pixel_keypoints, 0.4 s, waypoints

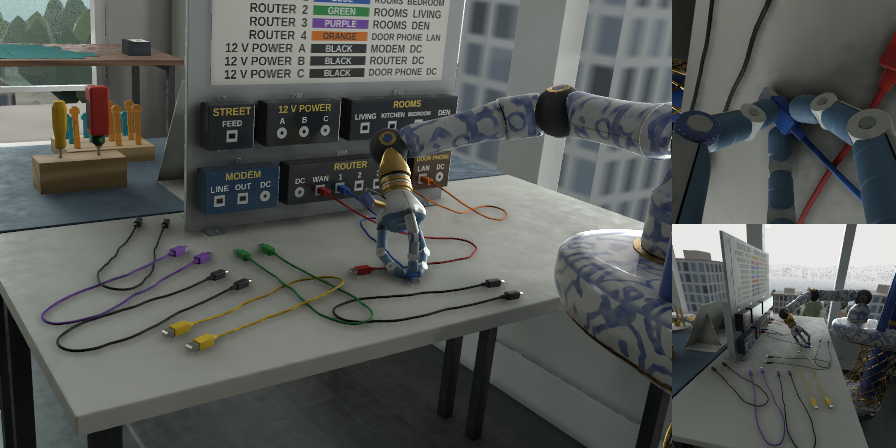R 131 80 1357, 12 90 -42, -24 44 86, 13, tips 0 -13 147, 14 5 146, -14 5 146. Base. Camera 1315, 7 -95 -32

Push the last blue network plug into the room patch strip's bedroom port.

R562477500574563504570570496t500507497i491497496m510498496 B500500500
